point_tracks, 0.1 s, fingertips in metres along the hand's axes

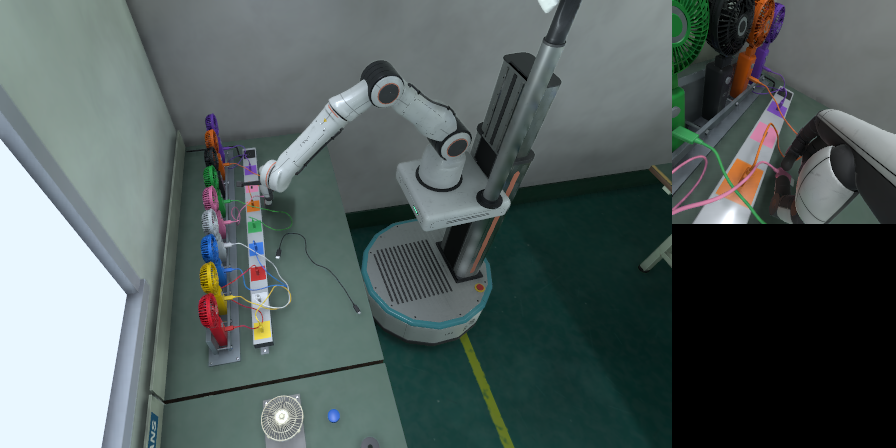R -260 -100 1518, -15 60 79, -13 -80 59, 1, tips 24 50 155, 26 81 157, 9 62 93, -14 59 83, -31 58 76. Base. Camera 1137, -1 -64 -77
0: (266.5, 174.4, 1.424)
1: (266.1, 198.6, 1.512)
2: (265.9, 194.4, 1.524)
3 thumb: (0.024, 0.050, 0.155)
4 index: (0.026, 0.081, 0.157)
5 middle: (0.009, 0.062, 0.093)
6 ring: (-0.014, 0.059, 0.083)
7 little: (-0.031, 0.058, 0.076)
base: (0.000, 0.000, 0.000)

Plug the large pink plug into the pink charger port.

0: (266.2, 174.9, 1.424)
1: (265.6, 199.0, 1.512)
2: (265.5, 194.9, 1.524)
3 thumb: (0.024, 0.053, 0.154)
4 index: (0.026, 0.078, 0.156)
5 middle: (0.009, 0.062, 0.094)
6 ring: (-0.014, 0.058, 0.084)
7 little: (-0.030, 0.058, 0.076)
